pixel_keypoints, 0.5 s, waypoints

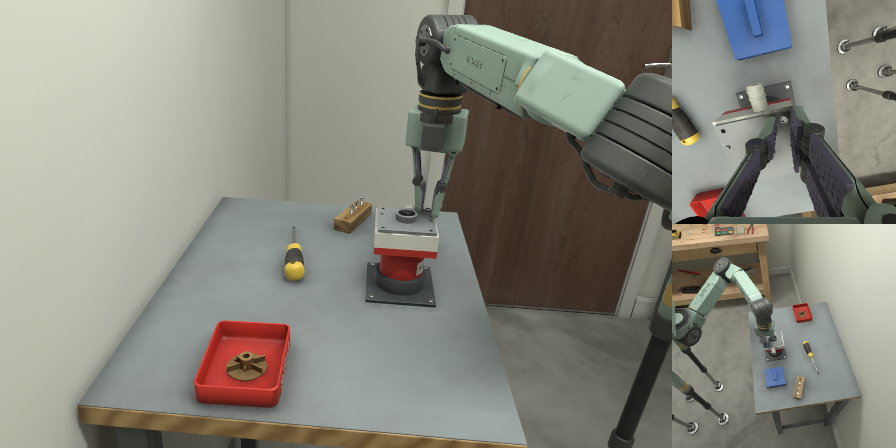R 148 -36 864, -4 90 43, 95 16 -25, 15. Base. Camera 473, 4 -90 -43

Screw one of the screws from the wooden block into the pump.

R603358505589471484600462523 B500500500
